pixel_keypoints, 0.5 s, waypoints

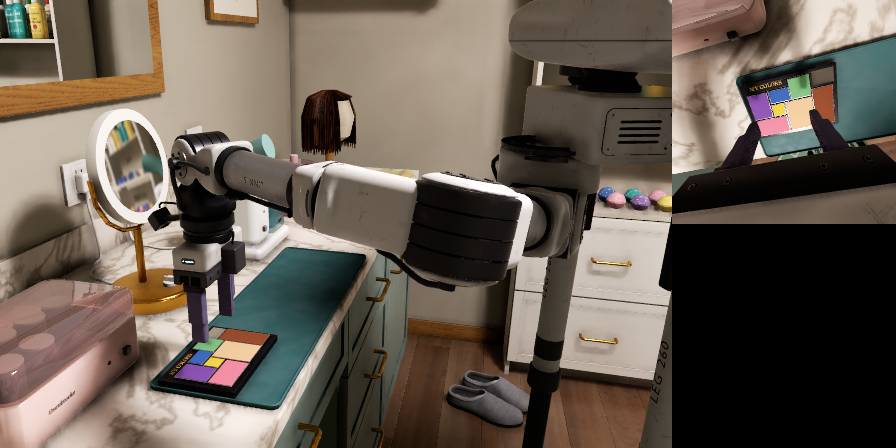R -168 131 784, -1 95 30, 26 -29 92, 69. Camera 444, 1 -95 -30

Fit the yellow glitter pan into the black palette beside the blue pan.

R373458500356613474398558523
